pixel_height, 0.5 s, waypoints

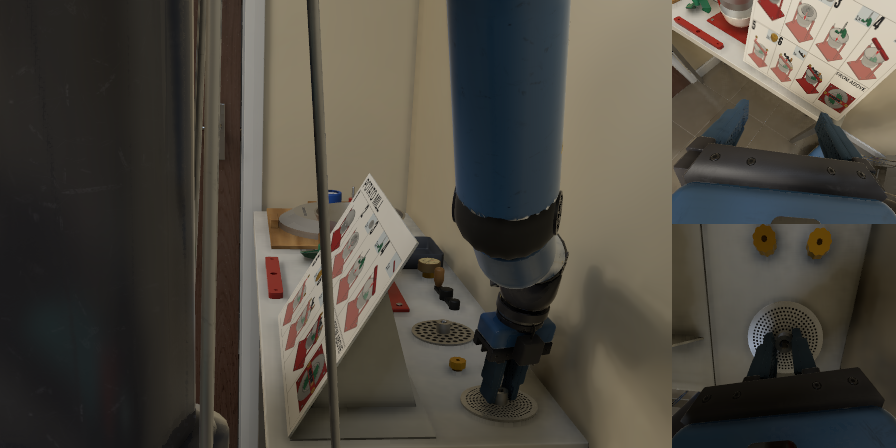R 251 515 1061, -9 97 23, 94 0 35, 24. L -234 315 1072, 65 64 40, 52 0 -85, 94. Base. Camera 537, 1 26 97, 100 -4 0

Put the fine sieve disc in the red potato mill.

R499374047500500500476 L154238222 B500500500
